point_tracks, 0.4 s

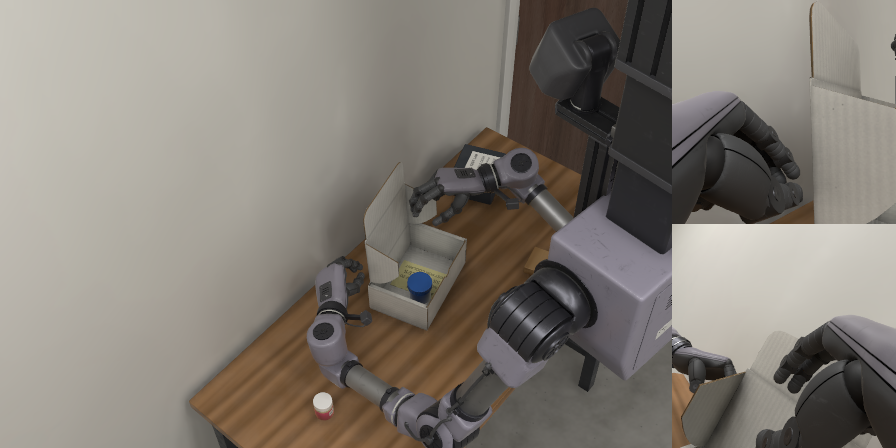R 197 -19 1936, -60 67 44, -79 -39 -47, 44, tips 15 17 124, 23 76 125, 5 76 126, -11 40 66, -27 38 59. L 48 106 1984, 51 -17 85, 41 91 -7, 3, tips 15 -37 124, 21 -55 125, 5 -56 125, -11 -40 66, -27 -38 60. Base. Camera 1702, -8 -65 -75
0: (462.8, 175.2, 1.884)
1: (437.0, 219.9, 1.951)
2: (415.1, 208.1, 1.921)
3: (0.015, 0.017, 0.124)
4: (0.023, 0.076, 0.125)
5: (0.005, 0.076, 0.126)
6: (-0.011, 0.040, 0.066)
7: (-0.027, 0.038, 0.059)
10: (329.0, 283.1, 1.883)
11: (359.1, 275.8, 1.983)
12: (354.7, 266.2, 1.985)
13: (0.015, -0.037, 0.124)
14: (0.021, -0.055, 0.125)
15: (0.005, -0.056, 0.125)
16: (-0.011, -0.040, 0.066)
17: (-0.027, -0.038, 0.060)
base: (0.000, 0.000, 0.000)

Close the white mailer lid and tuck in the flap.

0: (451.8, 124.9, 1.899)
1: (423.1, 173.7, 1.945)
2: (401.8, 155.2, 1.927)
10: (329.2, 237.9, 1.960)
11: (369.9, 243.8, 2.037)
12: (367.1, 236.2, 2.045)
13: (0.015, -0.044, 0.123)
14: (0.021, -0.050, 0.125)
15: (0.005, -0.050, 0.125)
16: (-0.011, -0.040, 0.067)
